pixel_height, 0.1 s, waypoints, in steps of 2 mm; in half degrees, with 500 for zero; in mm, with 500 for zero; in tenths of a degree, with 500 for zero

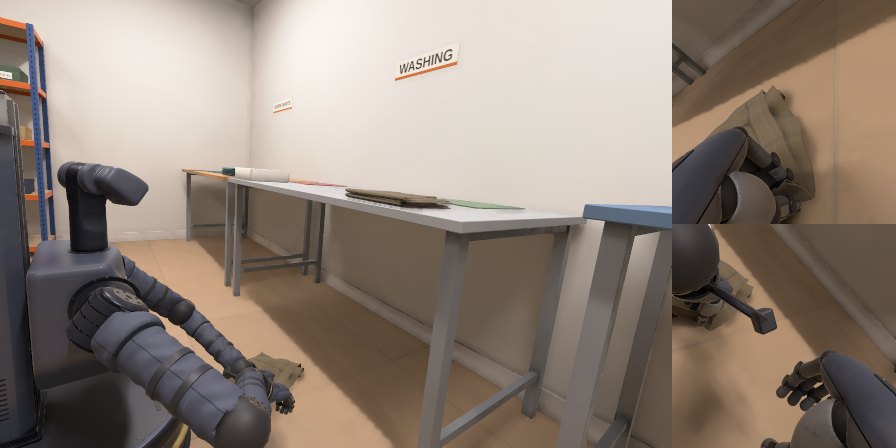R -135 738 850, 4 100 8, 50 -9 86, 42, tips 15 18 124, 21 76 126, 4 76 125, -12 77 122, -28 79 109. L -199 860 1078, 5 99 11, -41 12 -90, 0, tips 15 -37 126, 22 -52 126, 4 -50 127, -13 -47 121, -28 -49 109. Base. Camera 879, 1 16 99, 100 -8 0

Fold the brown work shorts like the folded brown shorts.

Rt501501500i500500500r500500500l500500500 L266395009500499499501t504463483i498517492m501512494r500500500l500500500 B500500500
